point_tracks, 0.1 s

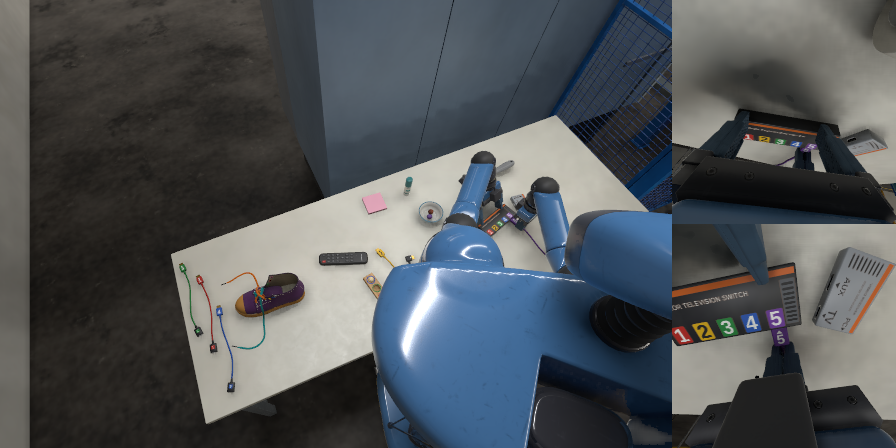R 674 5 1377, 8 52 85, 77 -57 27, 6. L 565 -40 1394, 33 74 58, 78 -56 28, 94. Base. Camera 1250, -4 -49 -87
0: (532.0, 205.9, 1.275)
1: (517.9, 226.3, 1.374)
2: (522.5, 222.2, 1.381)
10: (485.2, 185.9, 1.324)
11: (498.5, 203.6, 1.410)
12: (477.9, 220.6, 1.378)
base: (0.000, 0.000, 0.000)

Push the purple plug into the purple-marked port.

0: (531.9, 204.8, 1.278)
1: (518.1, 224.9, 1.377)
2: (521.6, 221.7, 1.383)
10: (484.6, 190.3, 1.336)
11: (498.3, 208.0, 1.419)
12: (477.3, 224.7, 1.389)
